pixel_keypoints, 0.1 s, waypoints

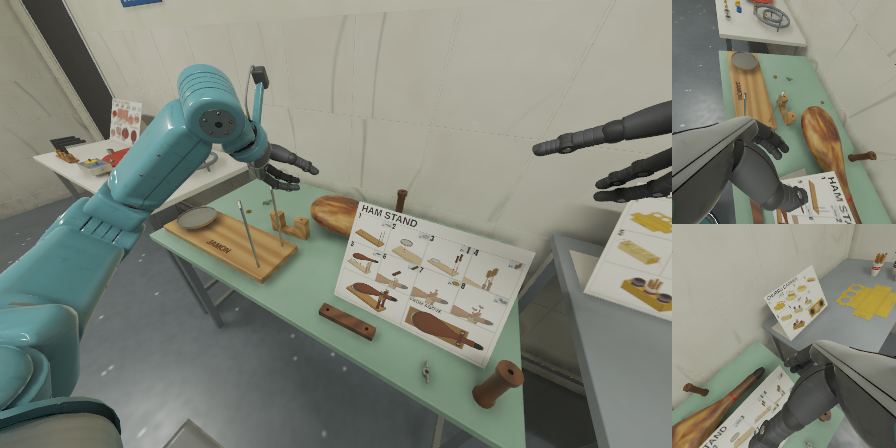R 304 -69 287, -28 11 95, 90 36 23, 96, tips 15 -12 123, 21 106 124, 4 106 125. L -71 -100 486, 77 21 61, 64 -20 -74, 55, tips 15 -12 124, 21 -82 125, 4 -82 126. Base. Head 26 37. Camera 615, 0 -80 -60

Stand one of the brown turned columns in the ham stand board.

R899336502707386501768444501 L409395500475419506457436496t500500500i500500500m500500500 B496476486 E496500
